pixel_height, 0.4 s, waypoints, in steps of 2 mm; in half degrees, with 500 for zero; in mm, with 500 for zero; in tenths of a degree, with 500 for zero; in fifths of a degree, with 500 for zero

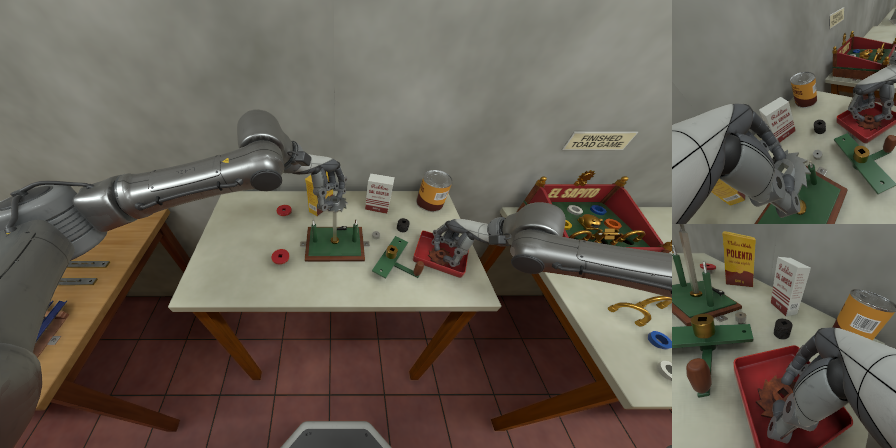R 282 564 427, -35 93 -13, -35 0 94, 11, tips 16 31 123, 18 69 124, 7 49 68, -12 47 60. L -3 417 473, 29 93 -21, -58 -1 -82, 9, tips 17 -33 122, 18 -68 123, 7 -49 67, -11 -47 60. Base. Head 0 46. Camera 1341, 0 72 69, 100 0 0

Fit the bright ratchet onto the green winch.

R440253389500500500502t499498499i500503499m500500500r500500500 L334206455500500500491t503471486i506527484m500501499r500500500 B500500500
